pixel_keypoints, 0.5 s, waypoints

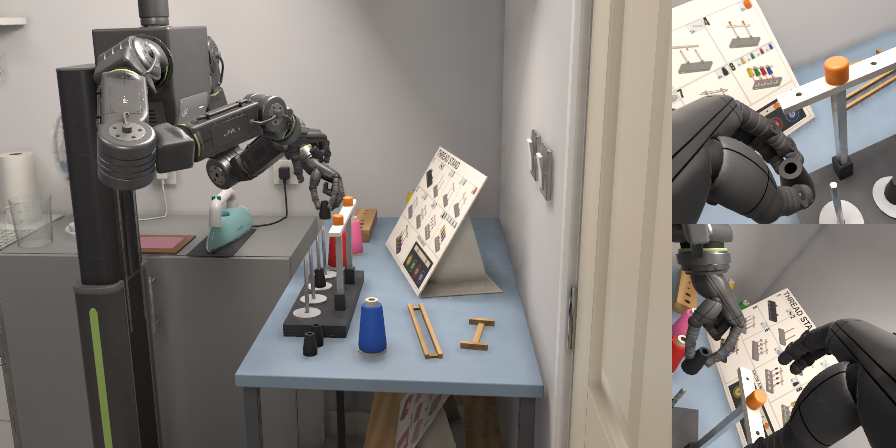R -50 -118 1607, 24 83 50, 57 -54 63, 68, tips 12 -1 105, 20 80 105, 5 80 105, -8 34 55, -18 33 50. L -24 -43 1768, -3 98 -19, -99 0 14, 15, tips 14 -23 104, 21 -50 106, 6 -53 105, -8 -36 47, -18 -35 43. Base. Camera 1449, -3 -97 -25

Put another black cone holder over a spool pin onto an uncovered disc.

R460337500462431498488398501t500500500i500500500m500501500r500500500l501500500 L488404485482480484491480485t500490498i499506498m500504499r500501500l500500500
